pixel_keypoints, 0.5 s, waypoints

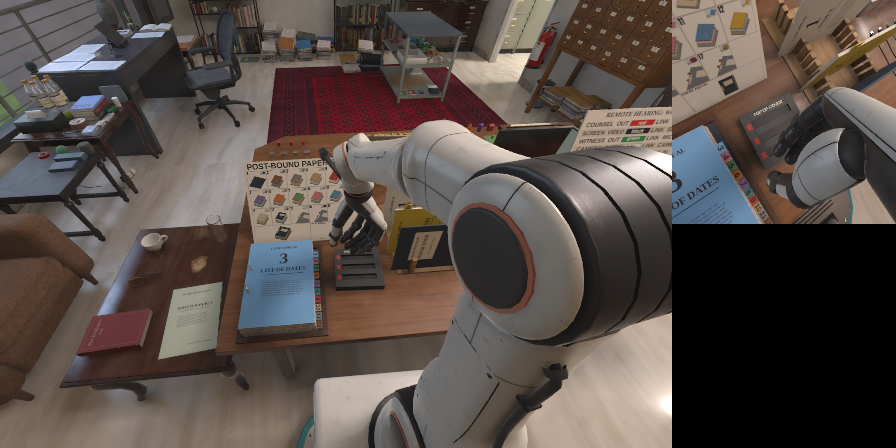R 13 46 777, -45 74 50, 73 -3 69, 21, tips 22 45 176, 29 88 178, 6 88 178, -18 89 173, -39 92 155. Base. Camera 802, 0 -68 -73

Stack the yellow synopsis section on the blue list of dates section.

R561428479546490496551482491t500500500i500499500m500499500r500500500l500499500 B500500500
